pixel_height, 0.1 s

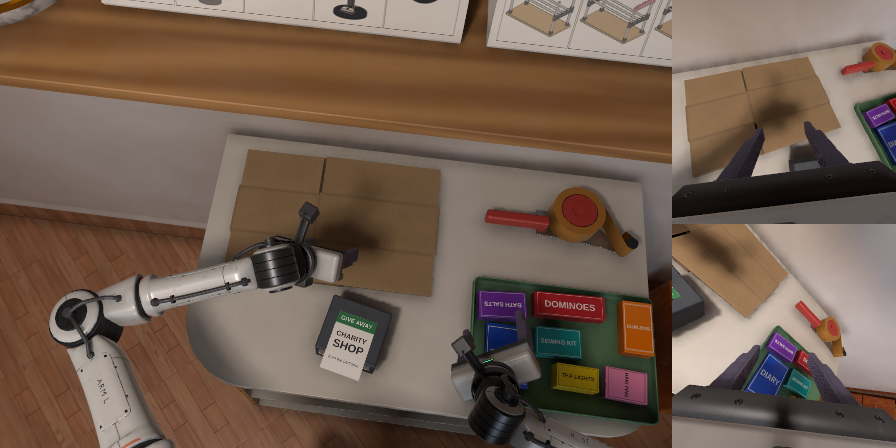R 285 1080 247, 23 74 64, 85 -47 24, 88. L -1 1087 396, 32 85 42, 93 -20 -31, 74. Base. Camera 1239, 1 92 38, 100 -1 0

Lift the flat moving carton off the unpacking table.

R465313138498466475460 L334243128493497491471 B500500500
